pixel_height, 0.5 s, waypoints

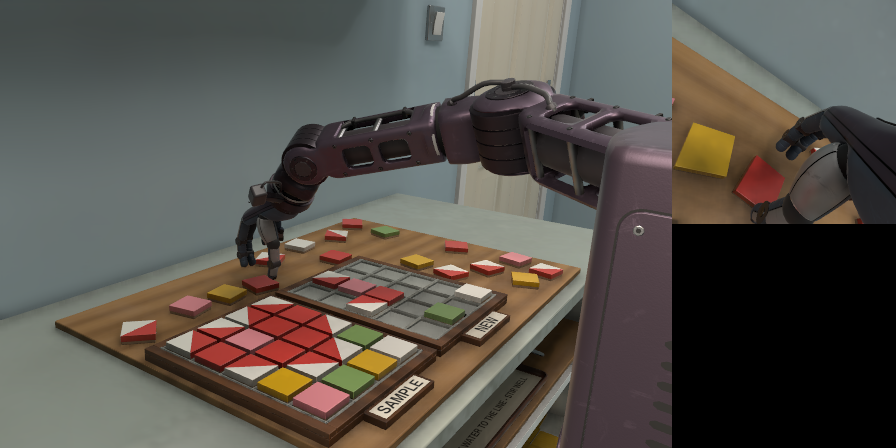R -99 313 869, -1 100 -1, -64 0 77, 50, tips 13 8 105, 20 71 106, 6 71 105, -8 34 55, -18 33 50. Base. Camera 360, 1 27 96, 100 -4 0

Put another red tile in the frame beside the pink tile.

R260277026502500499491t500504500i500496500m500495500r500500500l500500499 B500500500
